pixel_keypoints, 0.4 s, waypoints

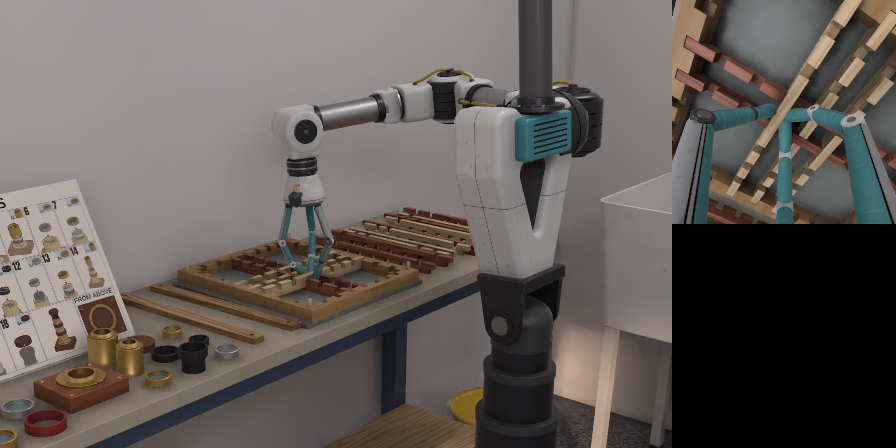R -52 98 2121, 6 97 24, -76 -11 64, 7, tips 0 -15 199, 4 5 197, -6 5 197. Base. Camera 689, 0 -97 -26

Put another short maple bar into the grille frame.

R469485500480573499466570502t500497501i506503500m495503501 B500500500
